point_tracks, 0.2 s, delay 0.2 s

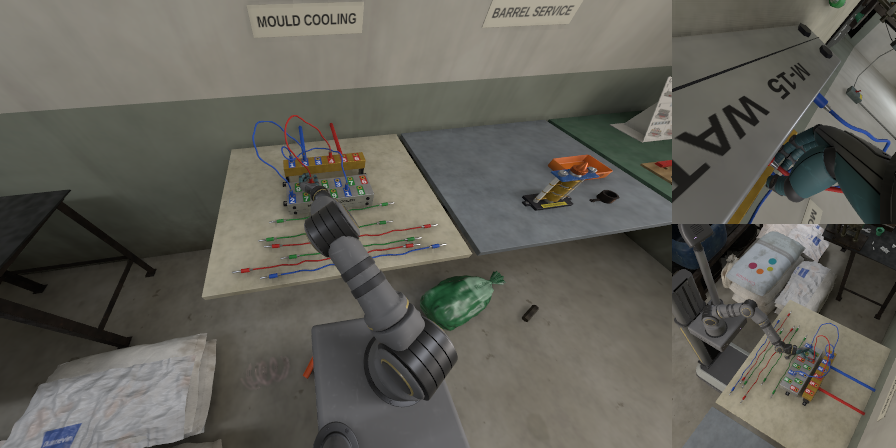R -97 -187 884, 13 -73 67, -99 -10 8, 15, tips 13 27 104, 20 54 105, 6 54 105. Base. Head -9 52. Camera 674, 0 -62 -78
0: (303.8, 195.2, 0.803)
1: (314.9, 176.0, 0.883)
2: (306.2, 175.3, 0.885)
3: (0.013, 0.027, 0.104)
4: (0.020, 0.054, 0.105)
5: (0.006, 0.054, 0.105)
base: (0.000, 0.000, 0.000)
head: (-0.149, 0.899)

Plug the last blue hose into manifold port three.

0: (311.7, 210.8, 0.736)
1: (323.9, 188.6, 0.815)
2: (312.6, 187.6, 0.819)
3: (0.012, 0.022, 0.105)
4: (0.020, 0.056, 0.105)
5: (0.006, 0.057, 0.105)
